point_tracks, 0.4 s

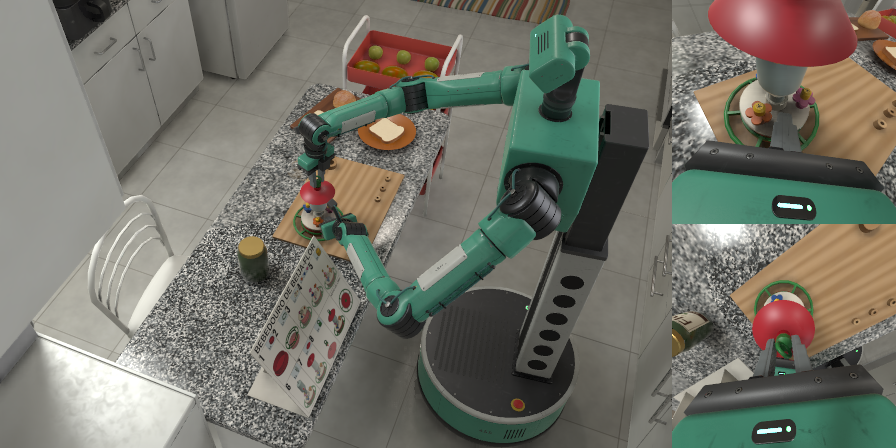R -58 -134 2026, 1 65 76, 70 -55 46, 23. L -24 -11 2120, -35 -20 92, 90 -33 27, 0. Base. Camera 1647, -1 -66 -75
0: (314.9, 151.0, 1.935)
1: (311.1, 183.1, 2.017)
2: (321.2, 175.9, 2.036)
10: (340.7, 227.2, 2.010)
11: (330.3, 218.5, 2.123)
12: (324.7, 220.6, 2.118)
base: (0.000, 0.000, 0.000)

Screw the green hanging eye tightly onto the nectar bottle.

0: (314.5, 151.3, 1.936)
1: (312.5, 179.5, 2.028)
2: (319.0, 180.3, 2.026)
10: (340.9, 229.6, 2.020)
11: (331.0, 222.1, 2.134)
12: (325.3, 224.2, 2.128)
